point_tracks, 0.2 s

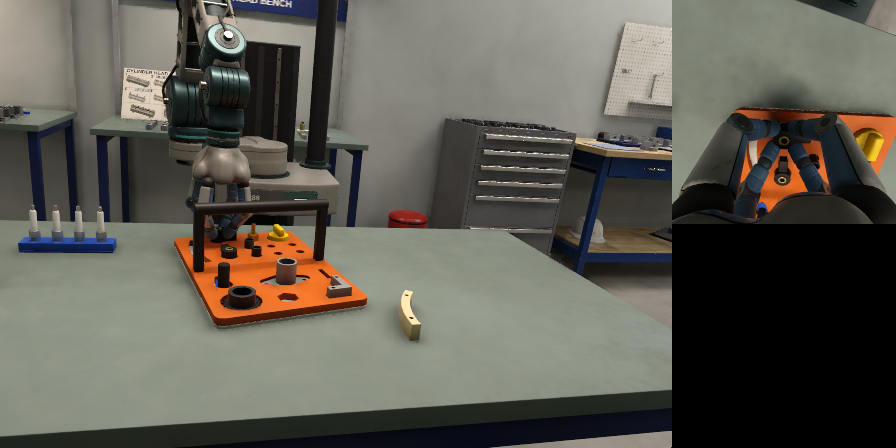R -226 8 962, -12 95 27, 95 19 -24, 21, tips 0 -20 157, 20 0 157, 0 20 157, -20 0 157. Base. Camera 347, 9 -95 -29
0: (220.6, 165.4, 0.930)
1: (207.3, 225.1, 0.967)
2: (226.6, 229.2, 0.957)
3: (0.000, -0.020, 0.157)
4: (0.020, 0.000, 0.157)
5: (0.000, 0.020, 0.157)
6: (-0.020, 0.000, 0.157)
base: (0.000, 0.000, 0.000)

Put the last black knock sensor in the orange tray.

0: (220.6, 166.5, 0.930)
1: (210.8, 226.9, 0.966)
2: (223.0, 229.4, 0.960)
3: (0.000, -0.006, 0.150)
4: (0.000, -0.002, 0.146)
5: (-0.002, 0.000, 0.146)
6: (0.002, -0.002, 0.144)
